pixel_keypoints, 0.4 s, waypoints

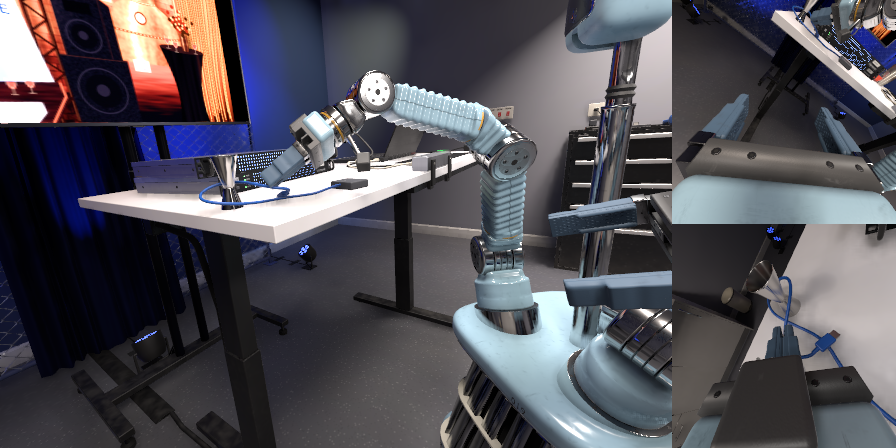R -109 -78 514, -76 65 -8, 1 14 99, 4. L 246 32 318, -81 19 56, 36 -60 71, 94. Camera 1024, -8 -96 -26

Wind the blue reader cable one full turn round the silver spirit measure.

R493376418431439468436444458 L886515501723495500744606500
